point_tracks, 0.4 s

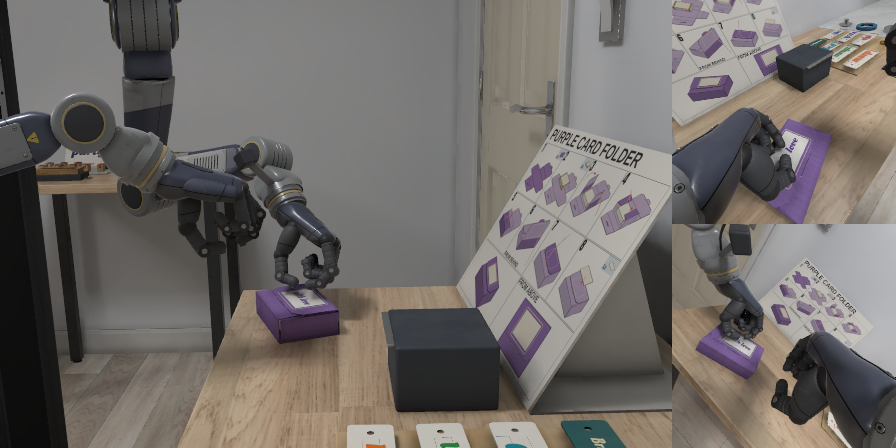R -127 36 877, 26 92 30, 90 -34 26, 5, tips 18 33 106, 18 61 108, 6 43 74, -10 40 66, -22 39 60. L -50 97 1009, -18 95 -24, -92 -7 40, 3, tips 18 -34 106, 18 -60 108, 6 -44 74, -10 -41 66, -22 -40 59. Base. Camera 363, -2 -97 -22
0: (202.9, 160.9, 0.842)
1: (224.3, 255.0, 0.874)
2: (242.8, 248.0, 0.881)
3: (0.018, 0.033, 0.106)
4: (0.018, 0.061, 0.108)
5: (0.006, 0.043, 0.074)
6: (-0.010, 0.040, 0.066)
7: (-0.022, 0.039, 0.060)
10: (315.2, 211.5, 1.038)
11: (292.8, 289.9, 1.013)
12: (307.1, 291.7, 1.004)
13: (0.018, -0.034, 0.106)
14: (0.018, -0.060, 0.108)
15: (0.006, -0.044, 0.074)
16: (-0.010, -0.041, 0.066)
17: (-0.022, -0.040, 0.059)
base: (0.000, 0.000, 0.000)

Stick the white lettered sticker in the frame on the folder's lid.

0: (202.9, 161.3, 0.841)
1: (224.4, 255.4, 0.874)
2: (242.8, 248.5, 0.880)
7: (-0.021, 0.039, 0.060)
10: (316.3, 215.9, 1.002)
11: (295.9, 298.3, 0.994)
12: (310.1, 300.5, 0.983)
13: (0.018, -0.033, 0.106)
17: (-0.021, -0.039, 0.060)
